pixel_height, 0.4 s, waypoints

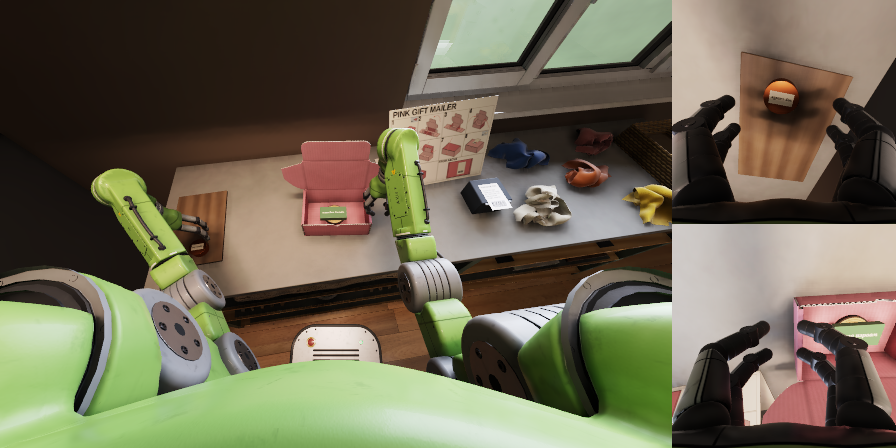R 143 609 408, 0 100 0, -100 0 1, 30, tips 19 -23 146, 18 23 146, -18 23 146, -18 -23 146. L -481 646 315, 0 100 0, -94 0 -35, 109, tips 18 63 147, 18 -63 146, -18 -62 146, -18 62 146. Base. Head 0 60. Camera 741, 0 87 50, 100 0 0

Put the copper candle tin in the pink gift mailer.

R379207132500500500501t500500500i500500500m500500500r500500500 L196246033500499500468t500486500i500520500m500520500r500480500 B500500500
